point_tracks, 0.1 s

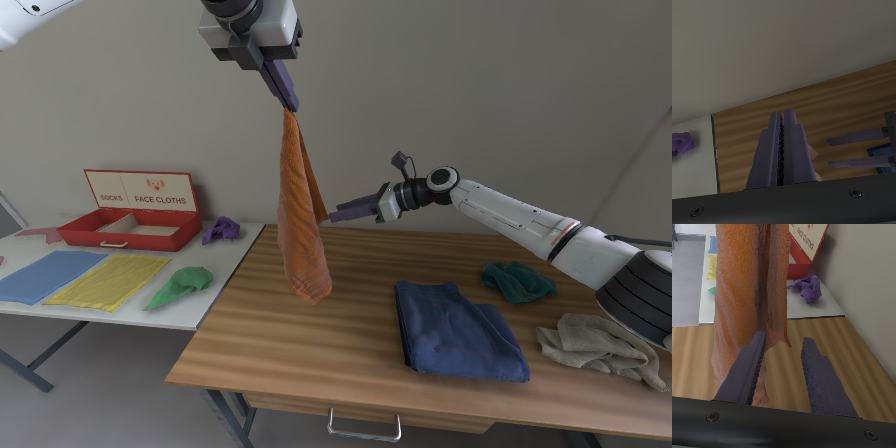R 6 -30 592, -83 18 53, 39 -49 78, 40. L -91 -242 449, 19 19 96, 97 14 -22, 2. Base. Head 5 32. Camera 1386, 0 -85 -53
0: (379.6, 201.1, 0.528)
1: (332.7, 217.1, 0.569)
2: (341.5, 206.9, 0.615)
10: (258.6, 45.3, 0.333)
11: (294.8, 102.3, 0.447)
12: (284.6, 102.1, 0.452)
base: (0.000, 0.000, 0.000)
head: (0.089, 0.559)

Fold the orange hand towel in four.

10: (258.6, 45.1, 0.333)
11: (294.3, 102.2, 0.447)
12: (285.1, 102.0, 0.451)
